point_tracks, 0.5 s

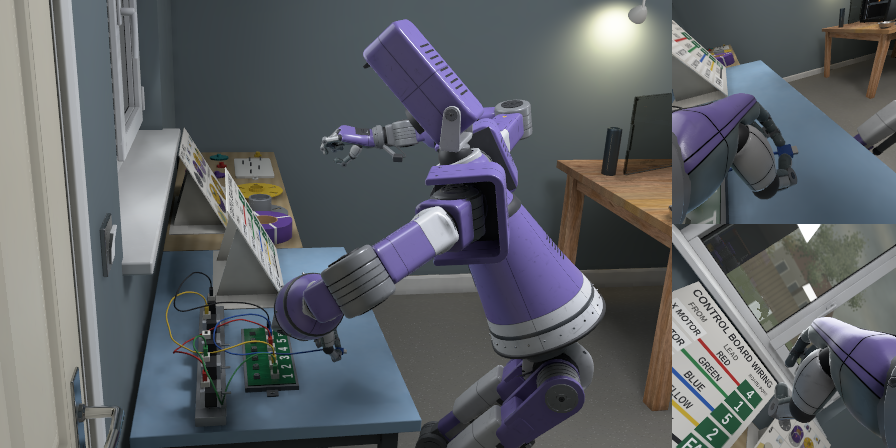R -21 -181 2108, -70 57 44, -71 -51 -48, 14, tips 17 27 106, 17 67 108, 7 43 74, -10 40 66. L 6 278 1636, 42 80 43, 3 45 -89, 5, tips 18 -33 106, 18 -60 108, 6 -45 64, -10 -43 57. Base. Camera 843, 3 -95 -32
0: (358.4, 130.5, 2.055)
1: (331.9, 160.8, 2.116)
2: (323.1, 154.0, 2.100)
3: (0.017, 0.027, 0.106)
4: (0.017, 0.067, 0.108)
5: (0.007, 0.043, 0.074)
6: (-0.010, 0.040, 0.066)
10: (313.7, 310.5, 1.585)
11: (338.2, 356.0, 1.625)
12: (337.7, 349.1, 1.647)
13: (0.018, -0.033, 0.106)
14: (0.018, -0.060, 0.108)
15: (0.006, -0.045, 0.064)
16: (-0.010, -0.043, 0.057)
base: (0.000, 0.000, 0.000)

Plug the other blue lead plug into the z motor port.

0: (358.4, 130.6, 2.056)
1: (332.0, 160.9, 2.116)
2: (323.1, 154.1, 2.100)
3: (0.017, 0.026, 0.107)
4: (0.017, 0.068, 0.107)
6: (-0.010, 0.041, 0.066)
10: (303.9, 289.6, 1.564)
11: (315.5, 330.0, 1.637)
12: (314.3, 323.0, 1.652)
13: (0.018, -0.043, 0.102)
14: (0.020, -0.048, 0.102)
15: (0.006, -0.045, 0.063)
16: (-0.010, -0.043, 0.056)
